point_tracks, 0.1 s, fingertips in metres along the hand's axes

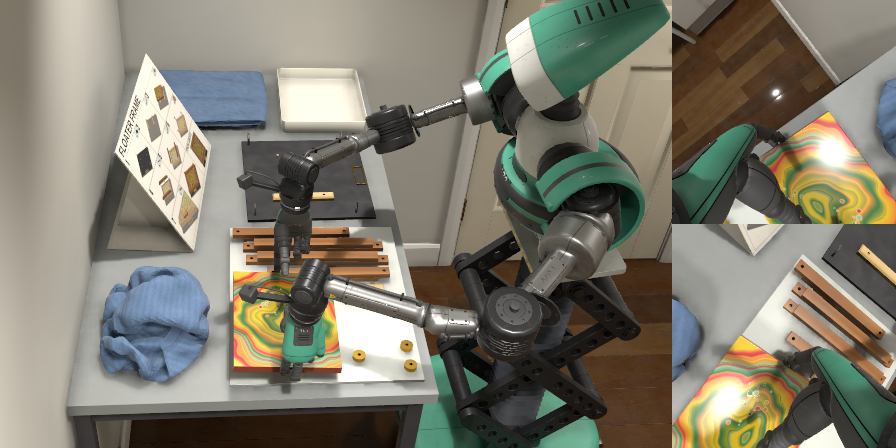R -107 94 1760, -3 100 -7, -12 6 99, 96, tips 15 -12 123, 24 105 124, 6 106 125, -10 40 66, -22 39 59. L -89 218 1617, -17 9 98, -1 -100 9, 96, tips 15 12 123, 24 -103 125, 6 -106 126, -10 -40 67, -21 -39 59. Base. Camera 1300, 7 -77 -63
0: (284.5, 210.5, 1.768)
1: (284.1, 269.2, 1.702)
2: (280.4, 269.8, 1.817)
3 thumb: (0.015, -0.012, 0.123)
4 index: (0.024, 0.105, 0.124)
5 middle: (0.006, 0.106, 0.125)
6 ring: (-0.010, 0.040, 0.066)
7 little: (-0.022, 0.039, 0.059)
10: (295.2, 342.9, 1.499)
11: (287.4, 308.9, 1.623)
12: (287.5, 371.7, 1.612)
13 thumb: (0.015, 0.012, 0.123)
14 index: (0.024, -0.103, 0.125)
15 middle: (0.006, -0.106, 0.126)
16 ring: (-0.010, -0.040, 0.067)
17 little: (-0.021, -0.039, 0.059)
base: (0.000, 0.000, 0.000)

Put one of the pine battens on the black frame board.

0: (284.6, 212.9, 1.768)
1: (284.6, 271.2, 1.704)
2: (280.9, 272.5, 1.811)
4 index: (0.024, 0.102, 0.125)
5 middle: (0.006, 0.098, 0.126)
6 ring: (-0.010, 0.040, 0.065)
7 little: (-0.021, 0.040, 0.059)
10: (294.7, 342.6, 1.503)
11: (287.3, 310.2, 1.626)
12: (287.0, 368.0, 1.617)
14 index: (0.023, -0.092, 0.128)
15 middle: (0.006, -0.104, 0.126)
17 little: (-0.021, -0.039, 0.060)
